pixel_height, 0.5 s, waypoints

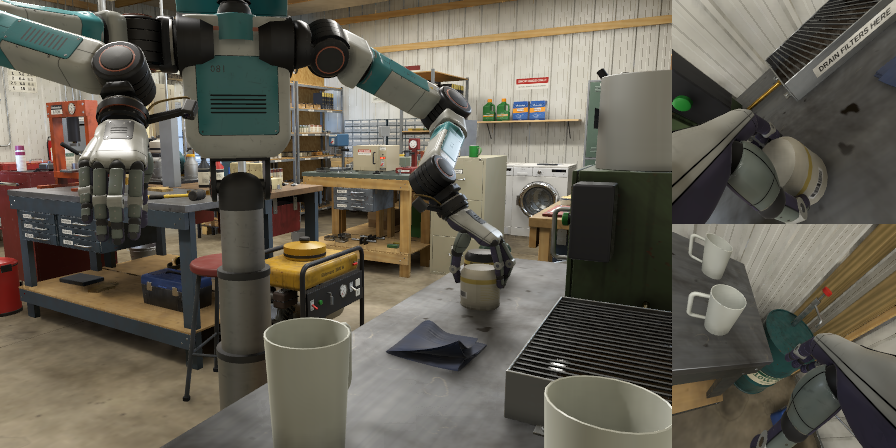R -255 109 666, 0 100 0, 21 0 -98, 93, tips 15 -10 122, 21 103 119, 4 105 123, -13 105 119, -28 101 98. L 276 276 1003, 1 100 -1, -85 1 53, 67, tips 14 -6 122, 21 -89 122, 4 -88 123, -13 -86 120, -28 -87 105. Camera 331, 0 16 99, 100 1 0

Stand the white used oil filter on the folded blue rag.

L479270071500500500486t502474496i499508501m500512499r500503500l500502501
